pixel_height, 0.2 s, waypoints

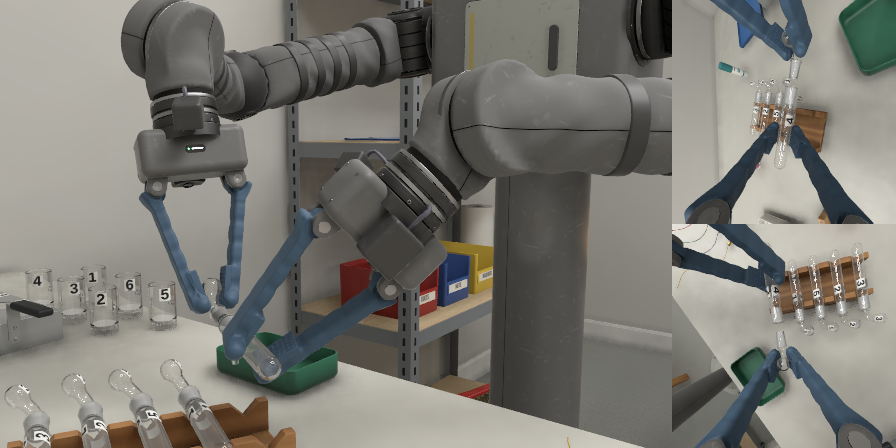R -118 159 611, 16 97 -20, -91 6 -40, 9. L -65 171 495, -72 70 -4, 66 69 30, 16. Camera 267, 0 14 99, 100 1 0

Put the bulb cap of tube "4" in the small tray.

R210295108500500500491 L253349096500500500484
